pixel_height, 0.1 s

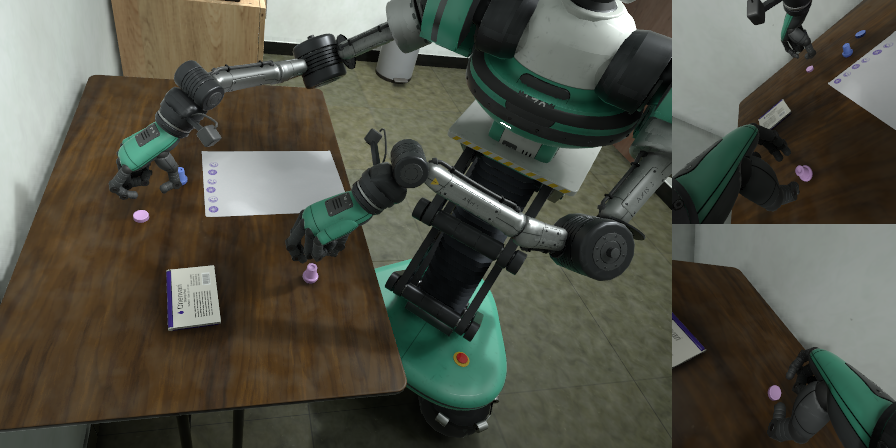R -240 594 634, 1 100 1, -87 1 -49, 22, tips 17 21 107, 17 73 108, 6 43 74, -10 40 66, -22 39 59. L 63 577 531, 0 100 0, 97 -1 23, 38, tips 15 -20 124, 24 -73 125, 6 -73 125, -10 -40 66, -21 -39 60. Camera 655, 11 69 72, 99 -16 0

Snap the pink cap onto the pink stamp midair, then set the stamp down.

R145198051500500500501t500500500i500500500m500500500r500500499l500500500 L315255065500500500501t500500500i500500500m500500500r500500500l501500500
